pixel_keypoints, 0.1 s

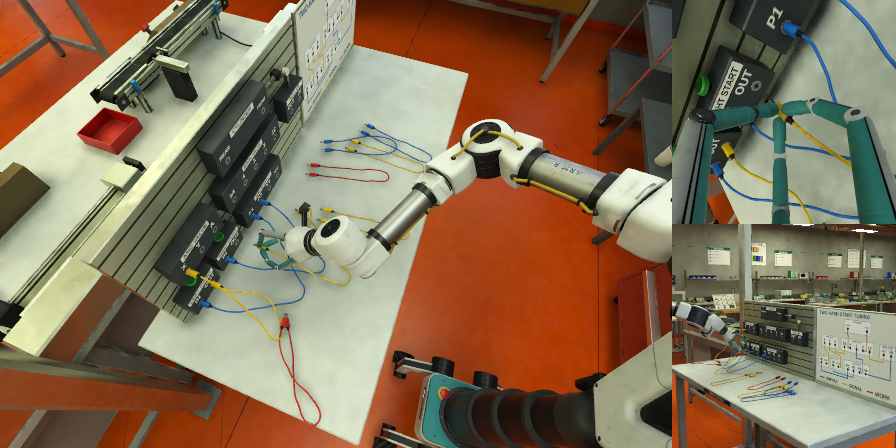R -187 63 878, -68 11 73, 64 58 51, 8, tips 0 -13 199, 9 -1 196, -9 -1 196. Base. Camera 899, 2 -49 -87

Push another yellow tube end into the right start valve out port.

R442530519412529514422539518t500502499i480497492m520496492 B500500500
